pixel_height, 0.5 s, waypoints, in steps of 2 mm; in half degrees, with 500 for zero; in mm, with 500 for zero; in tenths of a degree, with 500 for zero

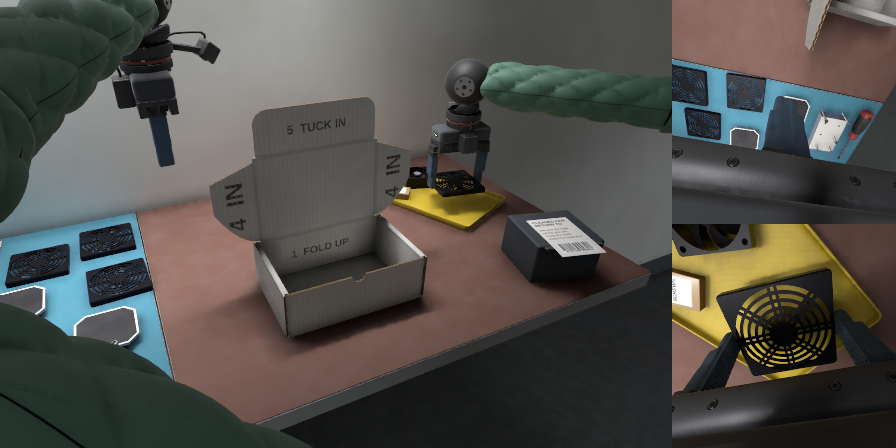R 256 439 944, 0 100 0, 97 0 24, 97. L -240 256 629, 0 100 1, 41 0 -91, 0. Base. Camera 1317, 0 50 86, 100 0 0

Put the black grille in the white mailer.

R458157474500501500498 L164155531500500500501 B500500500
